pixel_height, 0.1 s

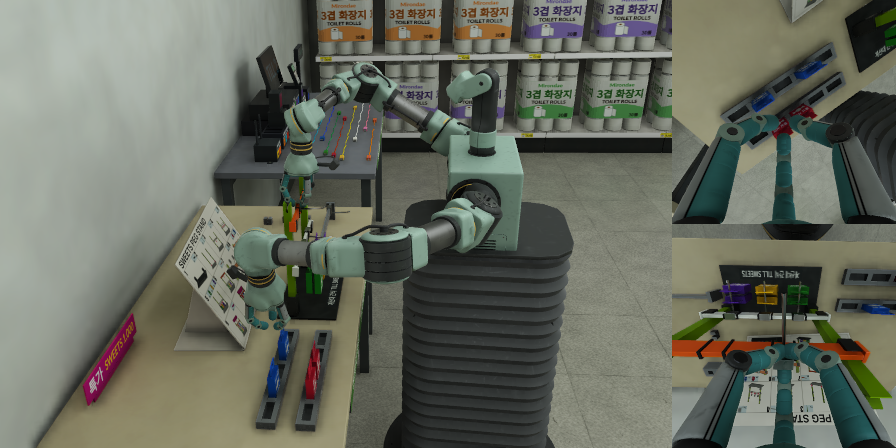R -120 737 1661, -5 100 1, -57 -2 -82, 7, tips 0 -5 145, 5 3 146, -19 12 146. L -175 840 1235, 3 95 31, 10 -32 94, 16, tips 0 16 147, 14 -8 147, -14 -8 147. Base. Camera 1052, -1 44 90, 100 3 0

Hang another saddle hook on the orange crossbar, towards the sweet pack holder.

R301205304500500500504t500518488i477487481m525485485 L270320212500500500499t500500500i500500499m500500500 B500500500
